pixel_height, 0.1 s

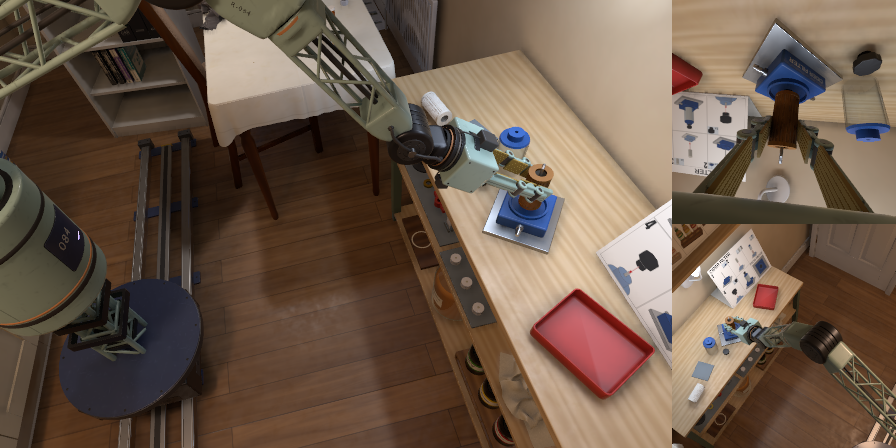R 354 757 627, 83 55 5, -6 -1 100, 48. Camera 887, -9 81 58, 99 11 0

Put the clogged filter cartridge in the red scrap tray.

R538169169500500500490
